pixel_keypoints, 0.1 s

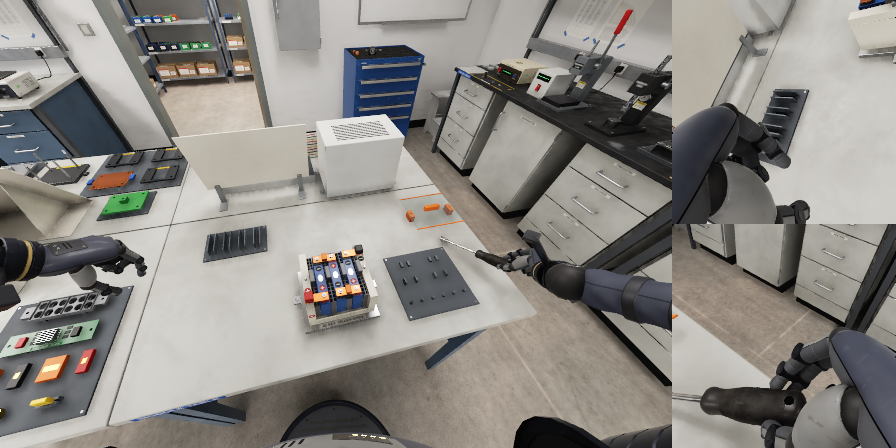R 493 114 694, -26 28 92, 84 -41 36, 24, tips 15 27 124, 23 66 125, 5 66 125, -10 43 56, -22 42 51. L -418 113 479, 0 67 74, -53 63 -57, 19, tips 15 -23 125, 16 -70 125, 6 -43 74, -10 -40 66, -21 -39 59. Base. Camera 672, 0 -67 -74

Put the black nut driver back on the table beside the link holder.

R705564540658569539663563531t501518495i499490497m500490496r500500500l501499500 L245527499285591503300572496t500500500i500500500m500499500r500500500l500500500 B500500500
